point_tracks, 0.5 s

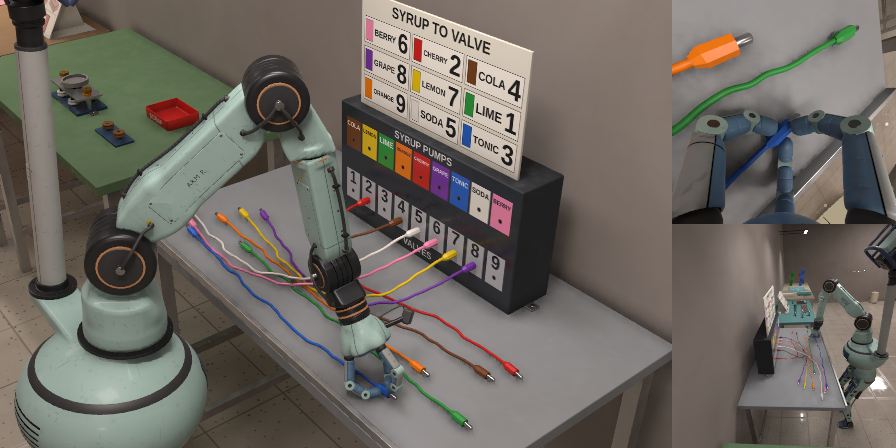R 92 308 1593, 38 92 10, -35 24 -91, 17, tips 0 -17 131, 14 9 131, -13 9 131. Base. Camera 1101, 0 -85 -52
0: (361.0, 332.2, 1.580)
1: (388.6, 387.7, 1.609)
2: (382.7, 396.2, 1.576)
3: (0.000, -0.017, 0.131)
4: (0.014, 0.009, 0.131)
5: (-0.013, 0.009, 0.131)
base: (0.000, 0.000, 0.000)

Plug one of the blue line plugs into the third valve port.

0: (359.2, 330.8, 1.583)
1: (387.5, 385.5, 1.615)
2: (380.3, 395.6, 1.574)
3: (0.000, -0.021, 0.131)
4: (0.019, 0.010, 0.131)
5: (-0.017, 0.011, 0.131)
